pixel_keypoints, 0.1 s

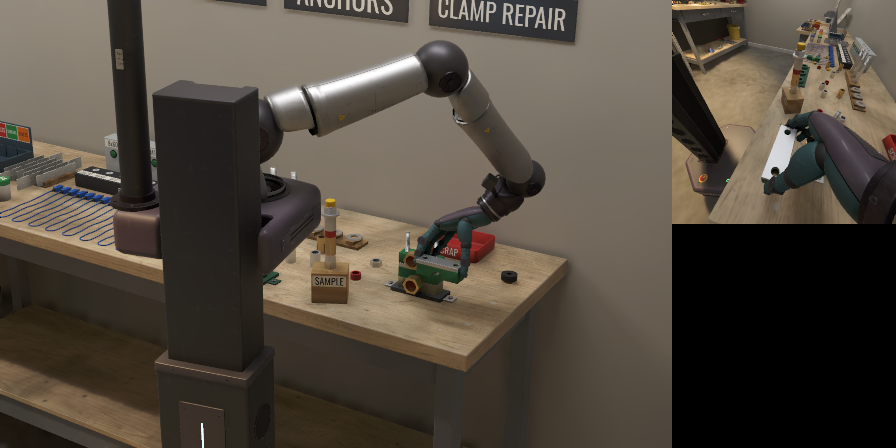R 211 81 2095, -28 96 -7, -84 -21 51, 86, tips 14 -1 126, 21 100 125, 3 100 125, -12 94 121, -27 94 107. Base. Camera 969, 0 -93 -37

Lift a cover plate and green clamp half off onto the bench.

R621513507624607509584591505t503547497i499467501m501482500r500500500l500501500 B500500500
